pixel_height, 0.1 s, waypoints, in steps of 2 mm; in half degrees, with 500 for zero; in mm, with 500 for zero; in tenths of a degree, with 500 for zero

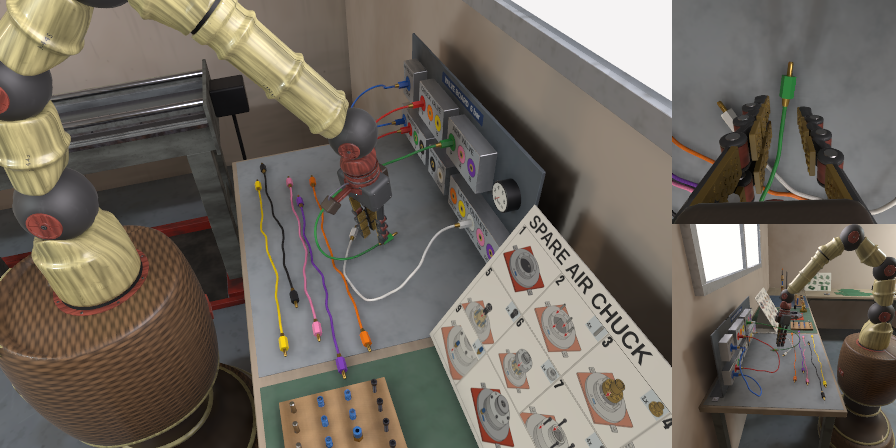R 21 688 746, 11 97 21, 66 8 -74, 26. Base. Camera 1506, -6 66 75, 100 9 0

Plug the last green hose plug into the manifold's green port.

R377233400500521500496 B500500500
